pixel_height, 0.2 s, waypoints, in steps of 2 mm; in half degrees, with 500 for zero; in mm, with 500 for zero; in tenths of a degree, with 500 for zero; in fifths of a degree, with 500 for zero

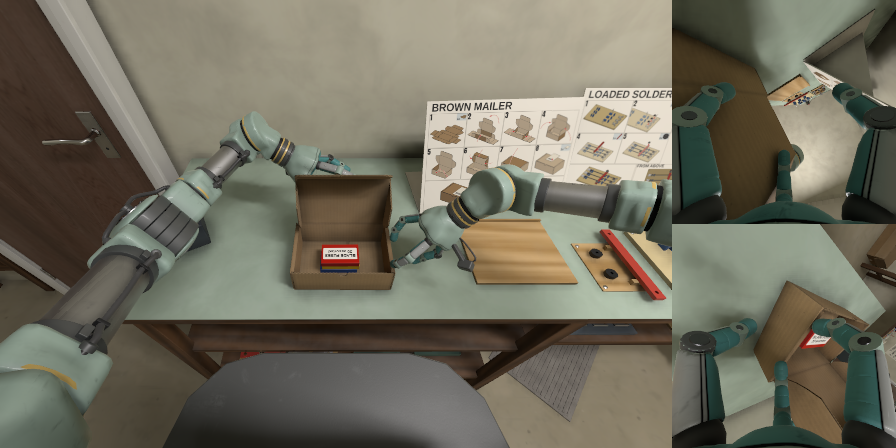R 151 534 381, -57 82 1, -82 -57 5, 68, tips 0 -43 146, 37 23 147, -36 16 146. L 18 464 526, 83 56 -6, 9 -2 100, 119, tips 0 67 147, 59 -33 147, -58 -33 147. Base. Head 0 49. Camera 1461, 0 75 66, 100 0 0

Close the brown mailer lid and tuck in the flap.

R401254458502500497485t500499500i497485500m499502500 L343192495517512499501t500500500i500500500m500500500 B500500500
